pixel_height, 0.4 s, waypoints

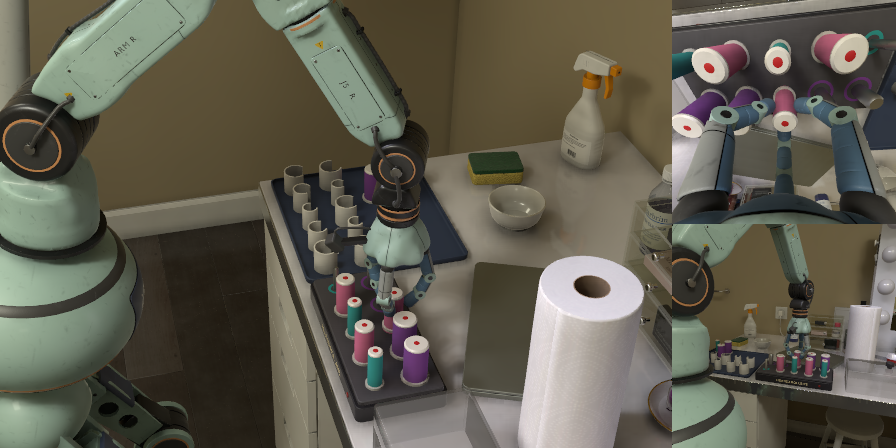R 84 1011 1214, 0 100 0, 35 0 94, 26, tips 0 -20 147, 19 11 147, -18 11 147. Base. Camera 1101, 0 58 81, 100 0 0

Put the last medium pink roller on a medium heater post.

R395264139500500500521t500488500i509505500m491505500 B500500500
